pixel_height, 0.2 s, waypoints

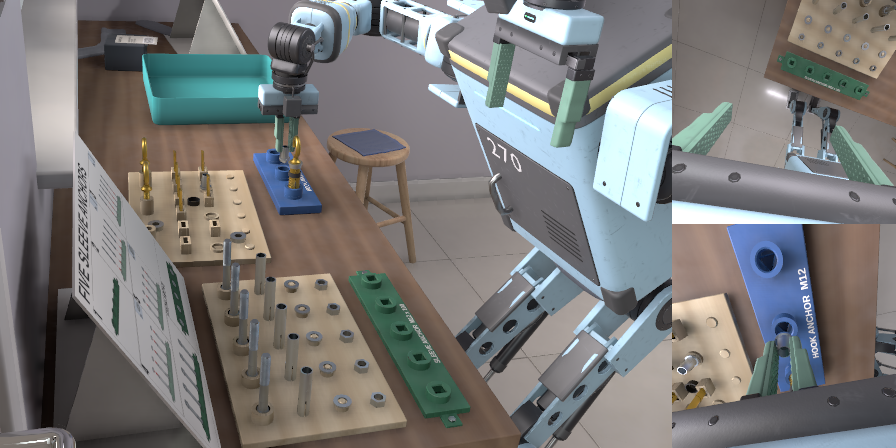R -49 596 1436, 0 100 0, 96 0 28, 14. L 235 270 795, 0 100 0, -41 0 91, 110. Base. Camera 689, 4 47 88, 100 -9 0

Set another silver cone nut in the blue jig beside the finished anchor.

R285146089500500500486 L526114419 B500500500
